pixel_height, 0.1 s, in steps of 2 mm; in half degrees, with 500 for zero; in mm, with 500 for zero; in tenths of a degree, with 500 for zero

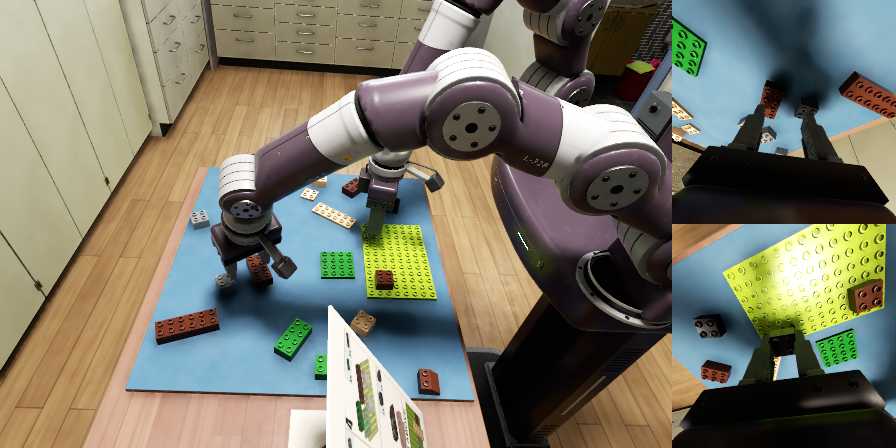R 117 555 596, -2 100 1, -18 0 -98, 30. L -115 541 464, -11 96 27, -84 6 -55, 51. Base. Camera 1495, 5 69 72, 100 -7 0

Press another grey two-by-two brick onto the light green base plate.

R400227471499485498490 L225261477503513507500 B500500500
